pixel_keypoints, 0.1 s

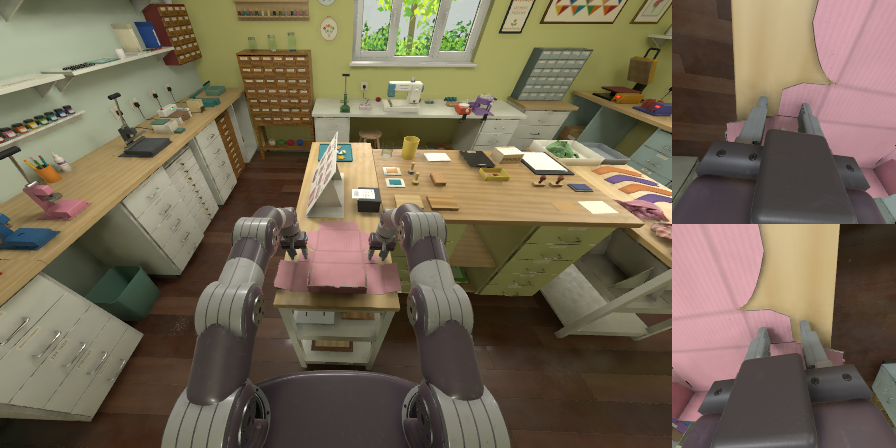R 168 134 930, -9 68 73, 100 7 6, 45. L -153 130 934, 9 69 72, 100 -4 -8, 45. Base. Camera 769, 0 -71 -70

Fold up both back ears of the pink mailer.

R546522506532549506547550506 L456520505470547505455547505 B500500500
